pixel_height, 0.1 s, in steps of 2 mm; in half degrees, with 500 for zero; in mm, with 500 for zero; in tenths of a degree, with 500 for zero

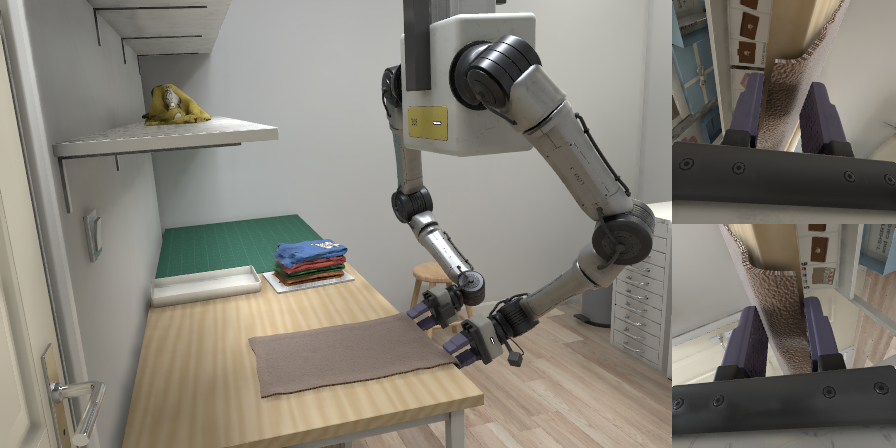R 176 575 1359, -90 37 -24, 36 93 9, 33. L 231 575 1150, -90 38 -24, -36 -93 -10, 33. Base. Camera 576, -1 22 98, 100 6 0

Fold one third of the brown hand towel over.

R415318003499501505478 L453352003499500505479
